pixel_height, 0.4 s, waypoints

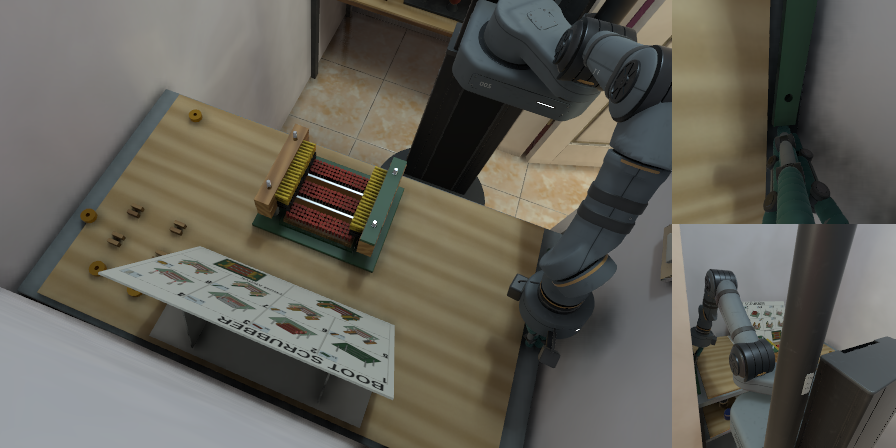R 429 823 134, 23 95 -19, 90 -14 41, 4. Base. Camera 838, 5 91 41, 100 -5 0

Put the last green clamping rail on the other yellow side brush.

R537322015500500500503 B500500500
